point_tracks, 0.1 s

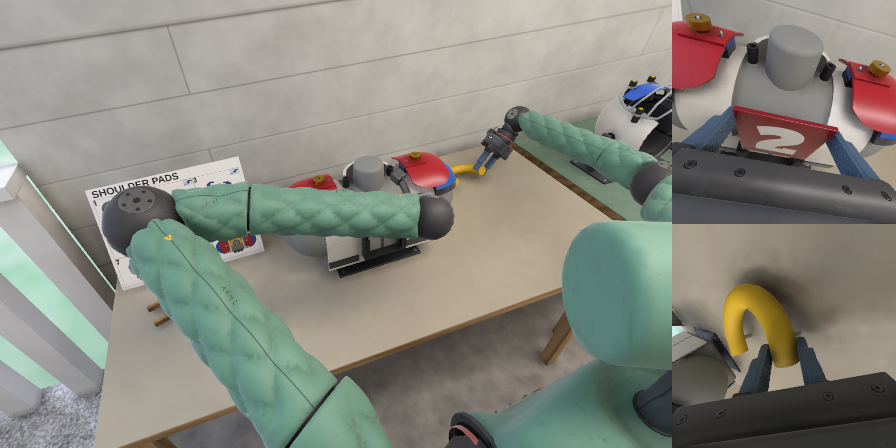R 528 -201 1335, -53 80 29, 78 31 55, 31. L 129 -49 898, -25 -17 95, 94 -26 20, 108. Base. Camera 827, -6 -74 -67
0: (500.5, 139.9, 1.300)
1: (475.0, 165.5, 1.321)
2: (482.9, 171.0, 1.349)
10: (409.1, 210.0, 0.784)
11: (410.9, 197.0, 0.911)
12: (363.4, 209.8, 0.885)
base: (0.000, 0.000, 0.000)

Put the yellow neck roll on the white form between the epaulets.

0: (501.0, 131.0, 1.271)
1: (475.6, 157.8, 1.295)
2: (482.1, 162.5, 1.317)
10: (409.1, 209.9, 0.783)
11: (409.1, 197.4, 0.910)
12: (365.2, 209.2, 0.886)
